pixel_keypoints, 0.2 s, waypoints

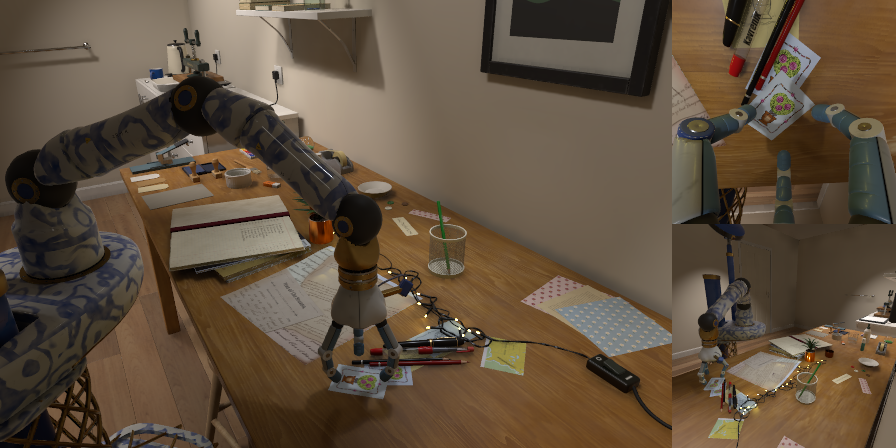R 39 229 831, 3 94 35, -1 35 -94, 71, tips 0 -44 146, 38 22 147, -38 22 147. Camera 1349, -4 -91 -42

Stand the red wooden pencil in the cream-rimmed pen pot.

R520630506522702503523752508t500501500i500500500
